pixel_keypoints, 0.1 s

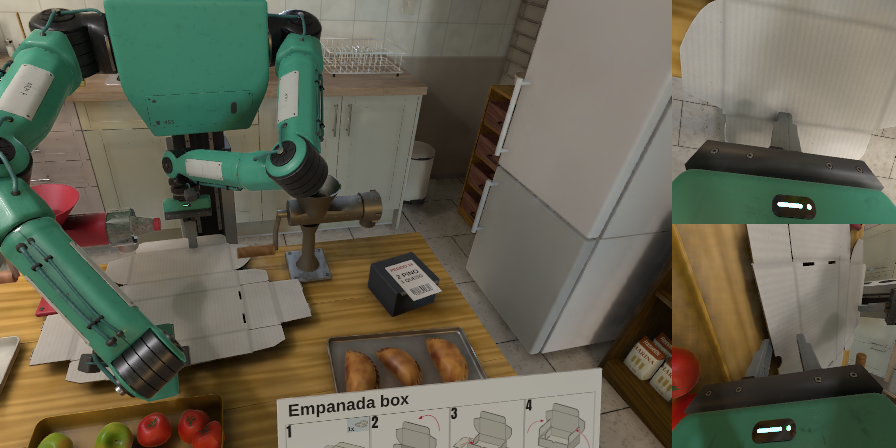R -305 246 781, -25 27 93, -19 -96 23, 38. L -372 50 1121, 4 96 28, -96 11 -25, 0. Base. Camera 717, 7 -82 -57

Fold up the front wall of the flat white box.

R324702519333720518331683515 L351460500
